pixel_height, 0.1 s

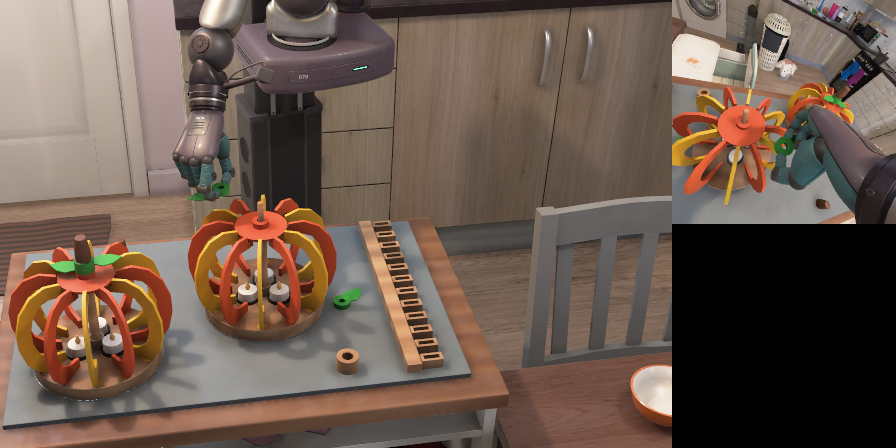R -180 875 1394, 19 98 -8, -32 -1 -95, 14, tips 17 26 107, 17 65 108, 6 44 68, -10 41 60, -21 40 54. Base. Camera 1076, 1 56 83, 100 -1 0

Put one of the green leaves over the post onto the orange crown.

R230192211500522500498t500502499i501496498m500500500r500500500l501500501
